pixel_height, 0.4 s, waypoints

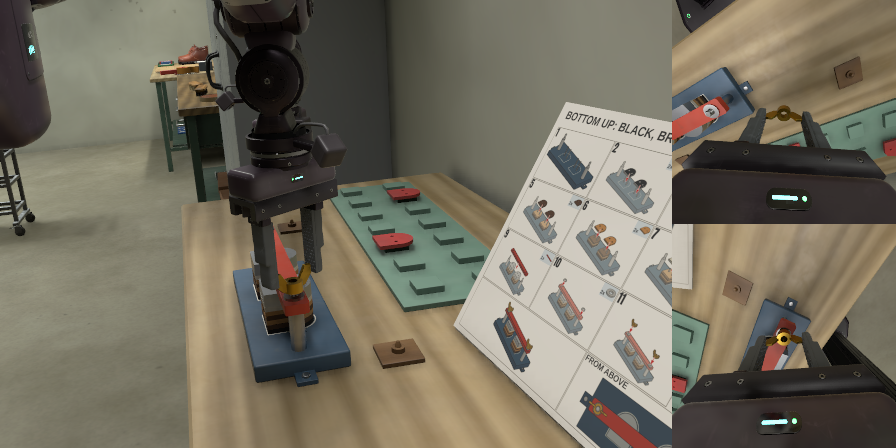R -68 277 694, 0 100 0, -74 0 -67, 51. L -98 282 1051, 1 100 0, 32 0 95, 51. Base. Camera 398, -2 31 95, 100 7 0

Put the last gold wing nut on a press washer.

R291270118500500500490 L264167174500510501490 B500500500
